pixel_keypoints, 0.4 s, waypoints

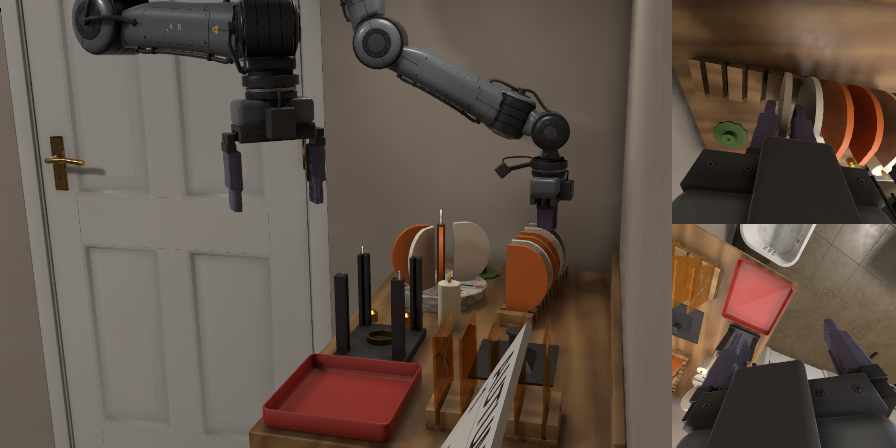R -75 -34 990, 3 97 23, -94 11 -33, 94. L 410 26 1528, 3 97 23, -44 22 -87, 22. Base. Camera 1310, -3 -97 -23

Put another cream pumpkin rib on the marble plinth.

R435315500 L710431501707523507709519495
